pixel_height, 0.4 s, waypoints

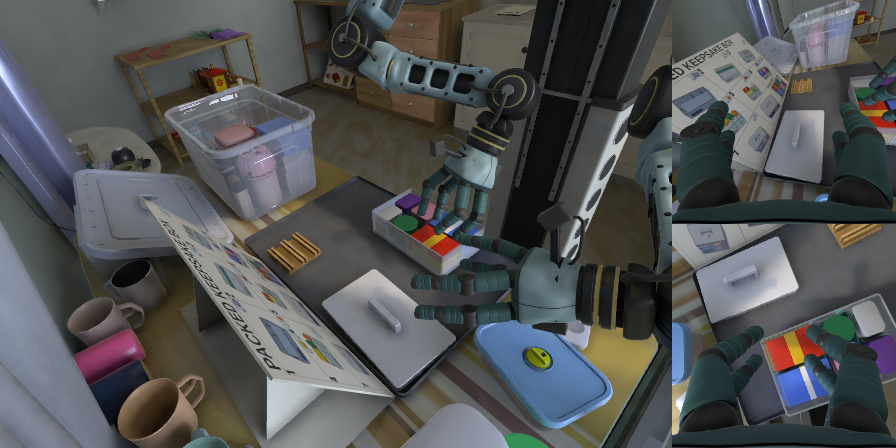R 134 404 478, -48 85 -22, -28 9 96, 43, tips 19 -29 132, 19 31 132, -19 31 132, -19 -34 132. L 100 336 296, -80 28 54, 60 28 75, 112, tips 19 66 131, 19 -66 131, -19 -66 131, -19 66 131. Base. Camera 513, -8 63 77, 99 12 0

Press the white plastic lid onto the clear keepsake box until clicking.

R422241098496542479480t500510499i500489499m500489498r500513499 L448272177
